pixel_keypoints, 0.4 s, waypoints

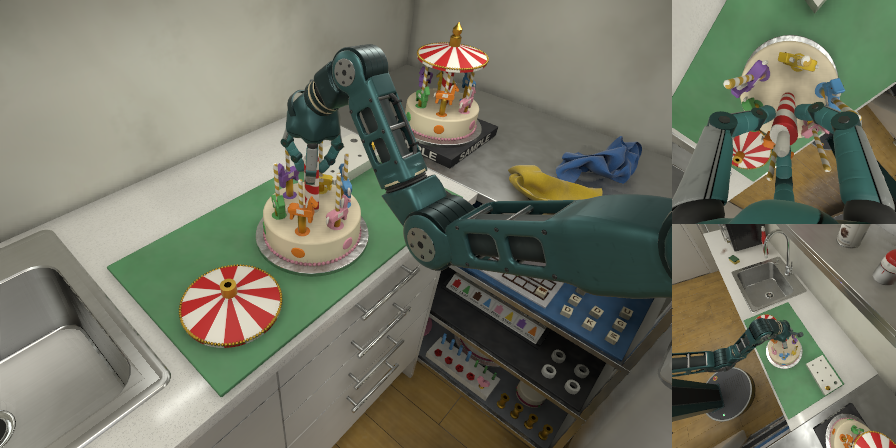R -48 -103 832, -9 65 75, 87 42 -26, 27, tips 0 -21 152, 20 12 152, -19 11 152. Base. Camera 654, 2 -75 -66

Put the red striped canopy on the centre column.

R477332494461404496487422493t500494500i503502500m496503500 B500500500
